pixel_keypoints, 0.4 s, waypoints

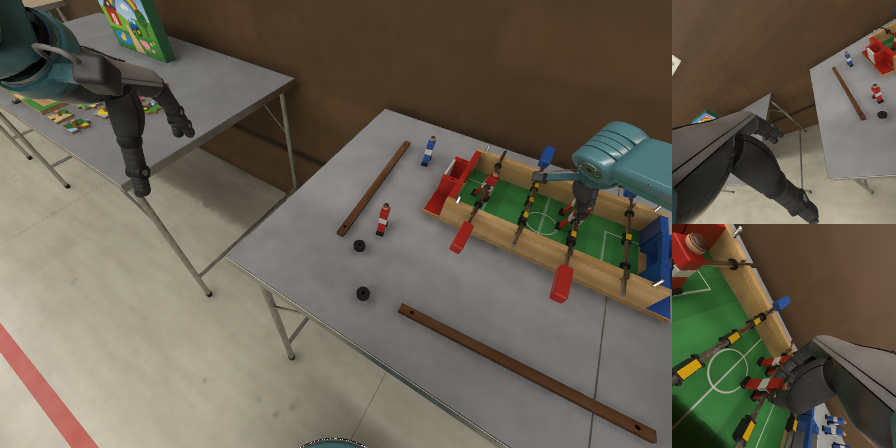R 513 -30 629, 30 75 59, 56 -64 53, 13, tips 15 33 124, 21 60 125, 4 61 125. L -214 -87 377, 0 65 76, -8 76 -65, 96, tips 15 12 123, 21 -106 124, 4 -106 125. Base. Camera 556, 0 -63 -77

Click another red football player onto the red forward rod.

R750412518738488521739480510t502525490i500484494m501491496 B500500500
